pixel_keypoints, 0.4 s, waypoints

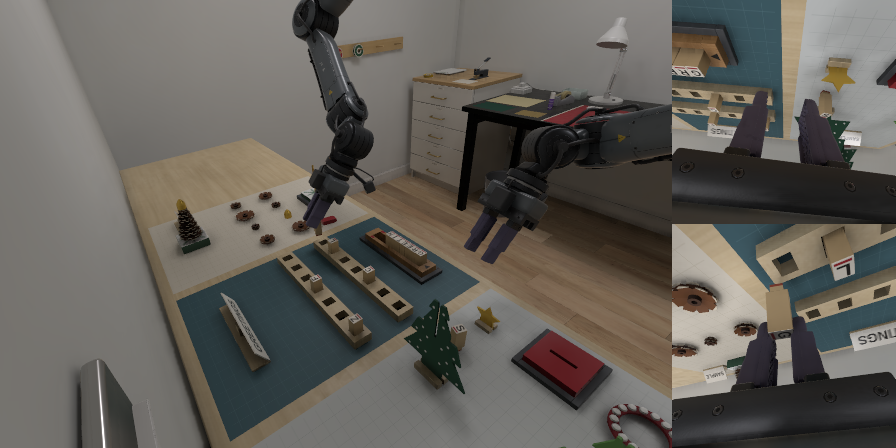R -58 -11 831, -47 83 31, 31 48 -82, 19. L 267 48 643, -46 86 24, 42 45 -79, 33. Base. Camera 505, -7 -85 -52

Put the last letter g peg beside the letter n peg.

R533435452508485489506492508 L681453499 B500500500
